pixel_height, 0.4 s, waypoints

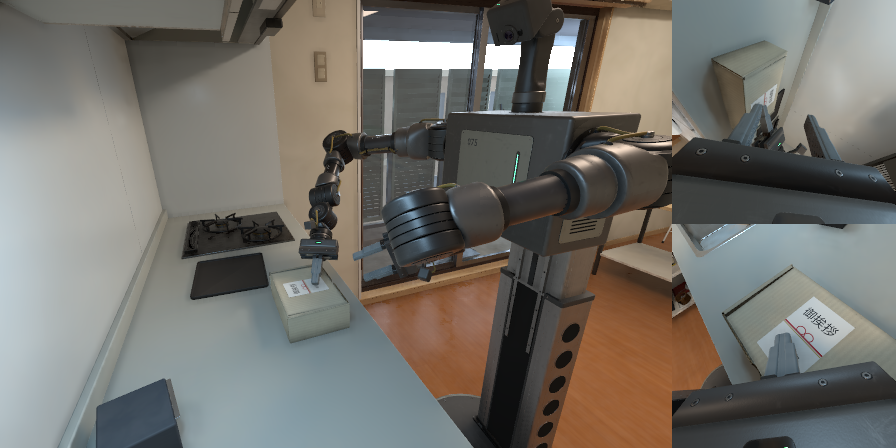R -72 469 818, -11 64 -76, -99 0 13, 0. L 56 381 725, -92 39 7, -39 -91 -15, 60. Base. Camera 557, -1 35 94, 100 3 0

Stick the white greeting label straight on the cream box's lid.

R321279085501500499501 L362266176500500500500
